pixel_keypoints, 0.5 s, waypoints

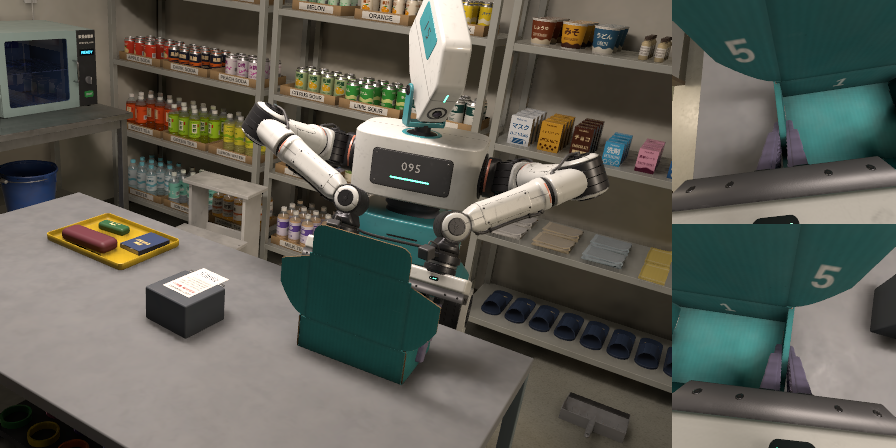R -41 198 1349, -28 96 -3, -88 -25 40, 9. L 154 253 1262, -28 96 -3, -88 -24 40, 9. Base. Camera 718, 9 -92 -37

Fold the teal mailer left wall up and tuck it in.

R482556513472640514463636512 L580599521559683520570688523 B500500500
